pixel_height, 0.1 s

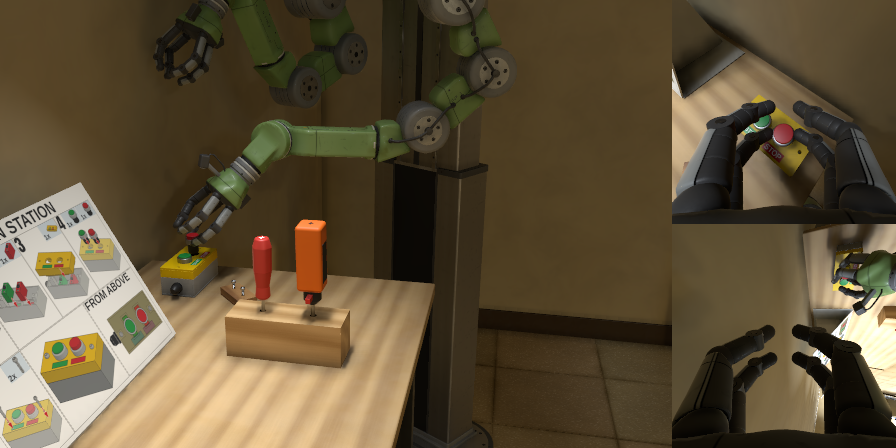R -334 174 1528, -49 77 -41, 84 29 -45, 18, tips 18 -17 147, 18 17 146, -18 17 147, -18 -17 147. L -296 471 1396, -68 66 -32, -42 0 91, 19, tips 19 17 147, 18 -18 147, -18 -20 147, -18 20 147. Base. Camera 579, 0 31 95, 100 0 0

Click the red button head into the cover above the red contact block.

R171071405500500500501t500500500i500500500m500500500r500500500 L187231107501500500501t500500500i500500500m500516495r500484495 B500500500
